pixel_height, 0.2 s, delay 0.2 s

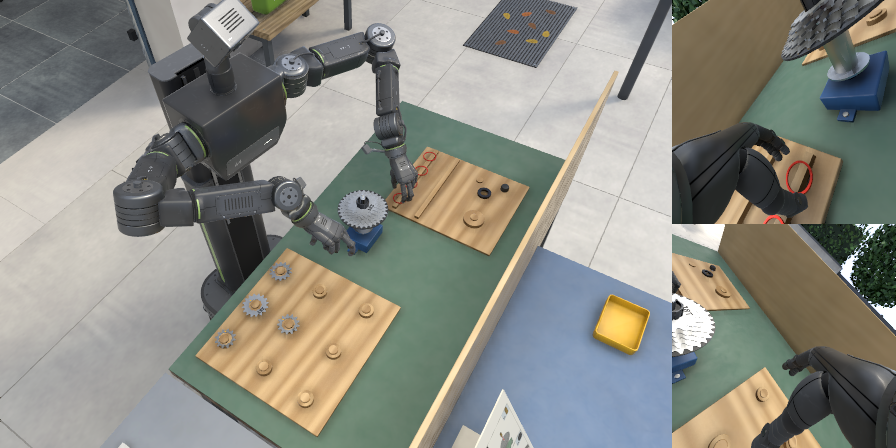R -55 1048 773, 0 100 0, 96 0 -28, 81, tips 13 -9 104, 20 87 105, 5 87 105, -8 34 55, -18 33 50. L 138 1213 1086, 1 100 -2, -45 2 89, 49, tips 12 -8 104, 20 -70 105, 5 -70 105, -8 -34 55, -18 -33 50. Base. Camera 1259, -3 78 63, 100 4 0

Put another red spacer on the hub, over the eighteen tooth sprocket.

R331245211500500500500t500501500i500500500m500499500r500500500l500500500 L399196026500500500501t500501500i500500500m500501500l500500500
